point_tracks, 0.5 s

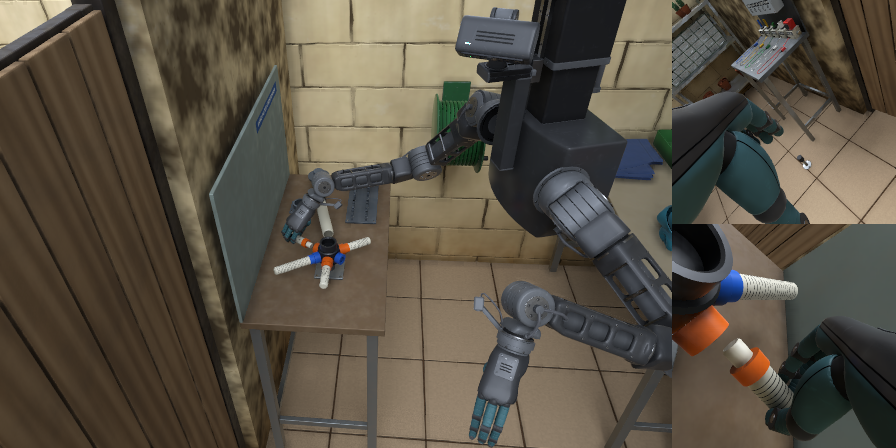R -142 47 1823, -25 60 76, -59 53 -62, 21, tips 15 28 124, 21 64 125, 4 64 125, -13 61 122. L 280 348 973, -1 79 61, 45 -54 71, 96, tips 15 12 123, 21 -106 124, 4 -106 125, -13 -107 122. Base. Camera 2054, -4 -78 -62
0: (301.6, 215.4, 1.732)
1: (298.5, 233.2, 1.836)
2: (291.1, 239.6, 1.810)
3: (0.015, 0.028, 0.124)
4: (0.021, 0.064, 0.125)
5: (0.004, 0.064, 0.125)
6: (-0.013, 0.061, 0.122)
10: (496.0, 368.6, 0.899)
11: (490.9, 384.4, 1.014)
12: (475.5, 433.6, 0.932)
13: (0.015, 0.012, 0.123)
14: (0.021, -0.106, 0.124)
15: (0.004, -0.106, 0.125)
16: (-0.013, -0.107, 0.122)
base: (0.000, 0.000, 0.000)

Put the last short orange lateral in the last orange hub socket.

0: (305.1, 217.0, 1.733)
1: (300.4, 236.4, 1.831)
2: (295.9, 240.5, 1.814)
3: (0.015, 0.044, 0.119)
4: (0.020, 0.055, 0.123)
5: (0.004, 0.061, 0.124)
6: (-0.012, 0.058, 0.121)
10: (496.1, 368.7, 0.899)
11: (491.0, 384.4, 1.014)
12: (475.6, 433.6, 0.932)
